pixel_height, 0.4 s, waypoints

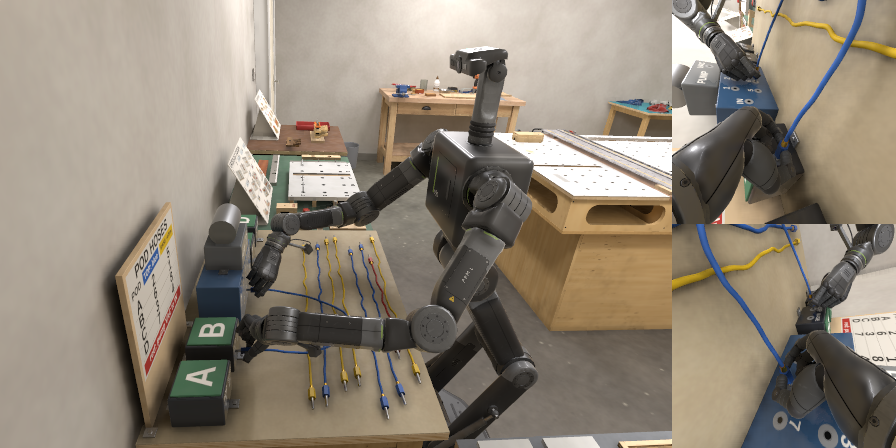R -206 750 1073, -55 83 -8, 15 0 -99, 3, tips 19 34 106, 19 58 107, 6 46 63, -10 44 56, -23 42 51. L -188 751 820, -58 81 -3, 5 0 -100, 3, tips 19 -34 106, 18 -58 107, 6 -46 62, -10 -43 56, -22 -42 51. Base. Camera 784, 2 43 90, 100 -5 0

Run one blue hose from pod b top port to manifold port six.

R253290040497502536497t502523485i505477482m500500499r500500500l501500500 L242350039497499532497t502477486i505522483m500500499r499499500l500500500 B501500500
